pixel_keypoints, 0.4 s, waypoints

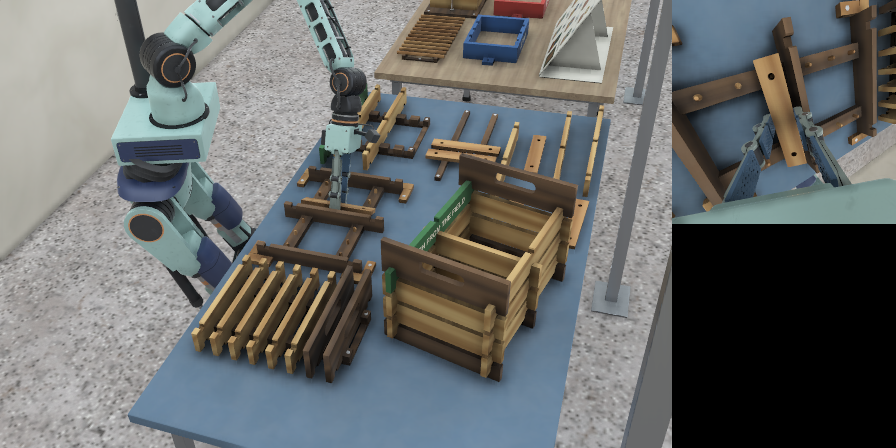R 6 -60 1881, -8 96 26, -34 22 -92, 33. Base. Camera 1944, -7 -79 -61

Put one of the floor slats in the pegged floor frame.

R506389500506458504497466496
